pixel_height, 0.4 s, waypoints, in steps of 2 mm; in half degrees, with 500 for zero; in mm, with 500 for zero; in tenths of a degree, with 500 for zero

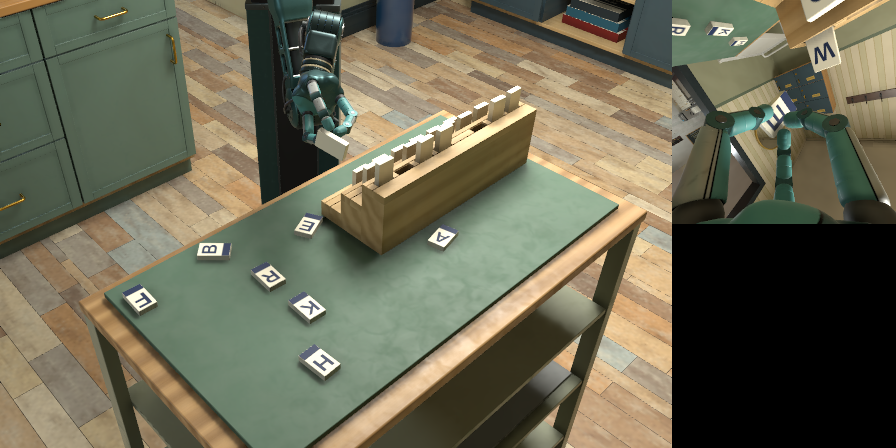R -5 701 1117, 26 17 -95, 61 -79 3, 20, tips 0 -24 152, 7 4 146, -20 12 153. Base. Camera 1776, 0 63 78, 100 0 0

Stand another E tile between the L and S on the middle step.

R351125539501458549485t500511495i500500500m516491492 B500500500
